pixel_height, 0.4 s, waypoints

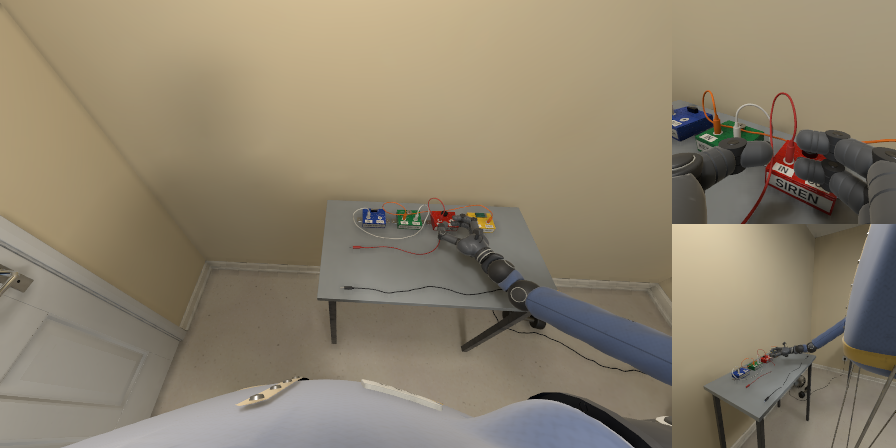R 432 815 633, -34 19 92, 94 -3 35, 21, tips 0 -22 158, 15 21 160, -15 21 160. Base. Camera 904, 0 80 61, 100 1 0

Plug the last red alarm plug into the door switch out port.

R450217129486447491501t500500500i500500500m500501500
